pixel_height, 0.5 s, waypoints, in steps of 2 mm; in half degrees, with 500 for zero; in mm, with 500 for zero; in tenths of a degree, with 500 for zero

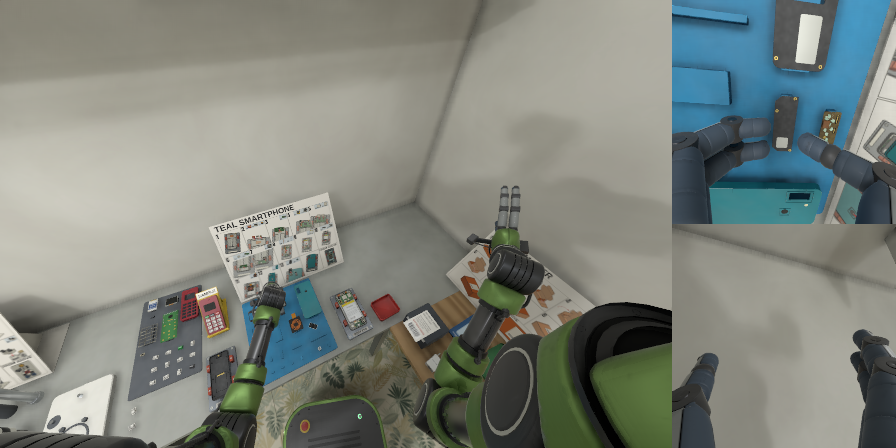R 470 433 456, 34 -20 92, -33 -94 -8, 126, tips 0 -75 146, 12 74 147, -12 74 147. L -246 925 393, -3 100 5, -42 -6 91, 23, tips 0 21 130, 12 -20 131, -12 -19 131. Base. Camera 1707, 0 73 68, 100 0 0

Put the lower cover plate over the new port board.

R503209637t500500500i500500500m500500500 L278306380t500501500i500500500m500500500 B500500500
